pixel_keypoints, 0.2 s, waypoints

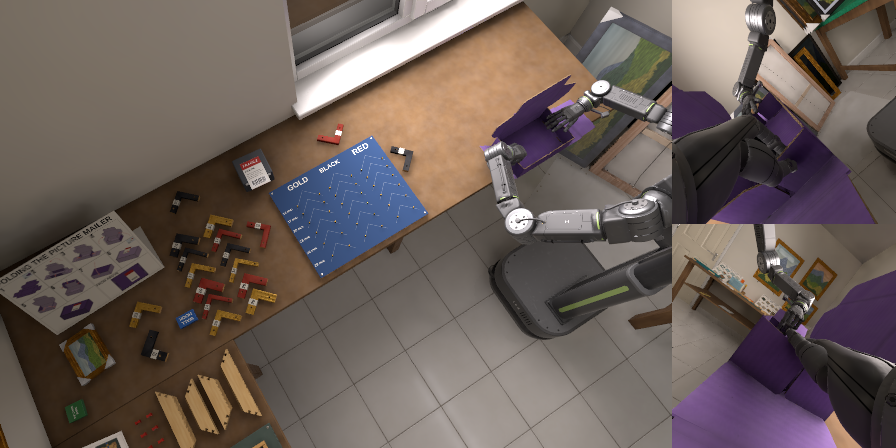R 879 -370 1881, -39 60 70, -77 21 -60, 23, tips 46 88 62, 22 118 84, 4 129 85, -15 122 82, -33 106 69. L 674 -233 1797, 16 25 95, -87 49 2, 0, tips 15 -34 103, 18 -43 106, 3 -43 104, -10 -41 103, -23 -40 92. Base. Camera 2444, -1 -32 -95

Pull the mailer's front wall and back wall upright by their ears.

R741325503722360505716362501t502499500i500502497m500501500r500499501l498499499 L682389505673410505677406505t504462473i497526485m502510494r501508496l499499500 B500500500
